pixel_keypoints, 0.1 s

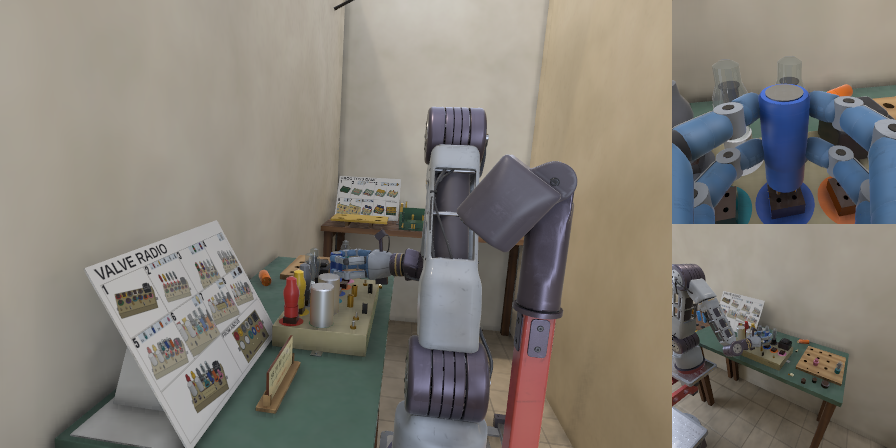R 5 105 1160, -93 1 36, 35 -18 92, 26, tips 18 -20 145, 18 21 146, -18 21 146, -18 -21 145. Base. Camera 426, 4 -98 -18

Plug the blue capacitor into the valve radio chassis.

R544559502499560508503556496t500530484i500456474m500456474r500543475 B500500500
